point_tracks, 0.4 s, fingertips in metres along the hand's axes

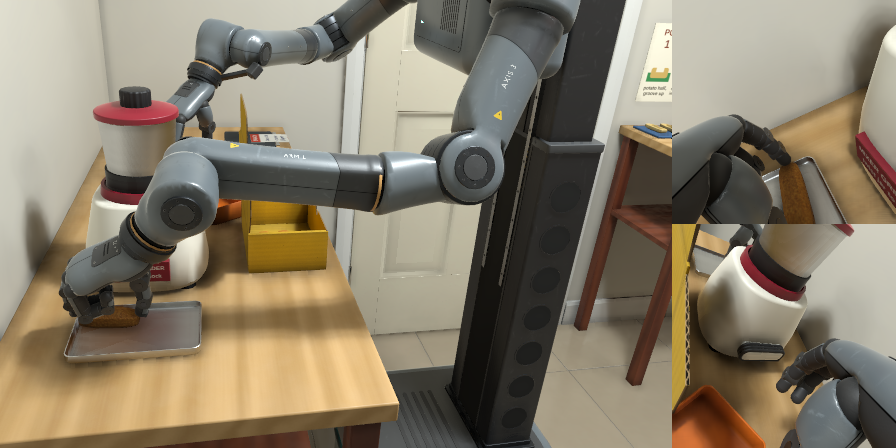R -268 -125 1082, -5 91 42, -56 32 -76, 60, tips 17 9 124, 27 85 125, 6 85 125, -16 85 121. L -292 111 756, -11 76 64, 97 -6 23, 42, tips 17 -8 123, 27 -89 125, 6 -44 69, -13 -41 61. Base. Camera 462, 5 -91 -42
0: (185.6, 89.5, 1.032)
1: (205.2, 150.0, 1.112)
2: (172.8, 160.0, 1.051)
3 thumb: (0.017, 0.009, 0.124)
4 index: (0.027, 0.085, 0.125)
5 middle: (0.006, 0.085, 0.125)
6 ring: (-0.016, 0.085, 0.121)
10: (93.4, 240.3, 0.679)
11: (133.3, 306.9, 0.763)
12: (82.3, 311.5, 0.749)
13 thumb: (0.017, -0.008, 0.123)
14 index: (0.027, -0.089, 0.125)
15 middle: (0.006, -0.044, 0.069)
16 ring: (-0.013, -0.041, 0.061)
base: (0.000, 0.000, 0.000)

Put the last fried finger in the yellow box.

0: (185.2, 89.7, 1.032)
1: (205.0, 150.1, 1.112)
2: (172.5, 160.2, 1.051)
5 middle: (0.006, 0.084, 0.125)
10: (93.3, 241.6, 0.679)
11: (136.4, 307.7, 0.765)
12: (79.1, 312.9, 0.749)
13 thumb: (0.017, 0.000, 0.123)
14 index: (0.027, -0.093, 0.125)
15 middle: (0.006, -0.044, 0.074)
16 ring: (-0.013, -0.040, 0.066)
